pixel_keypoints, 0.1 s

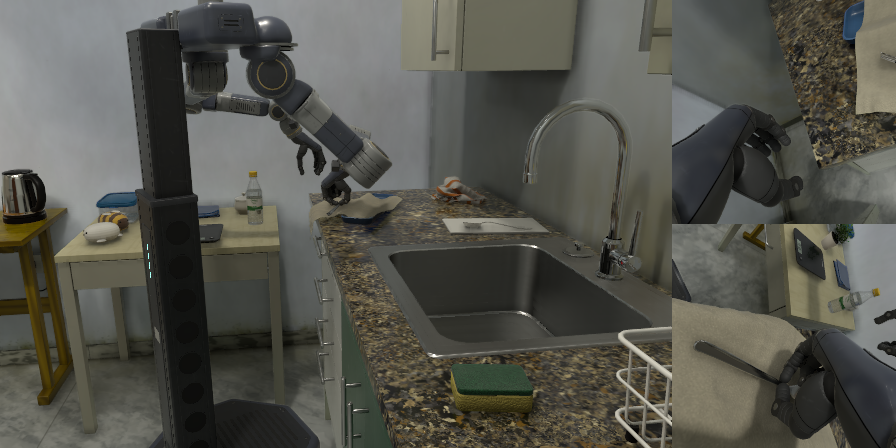R 11 -56 1722, 26 88 41, -84 0 54, 0, tips 17 36 107, 19 51 108, 6 44 64, -10 43 57, -22 41 52. L -90 -184 1927, -5 97 25, -95 3 -30, 40, tips 15 -19 125, 21 -75 126, 4 -74 125, -12 -75 122, -27 -76 109. Base. Camera 1334, -1 -96 -27

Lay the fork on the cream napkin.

R492419500505472500500472500t500498500i500502500m500500501r500500500l500500500 L475369500464420499483420501t500500500i500500500m500500500r500500500l500500500 B500500500
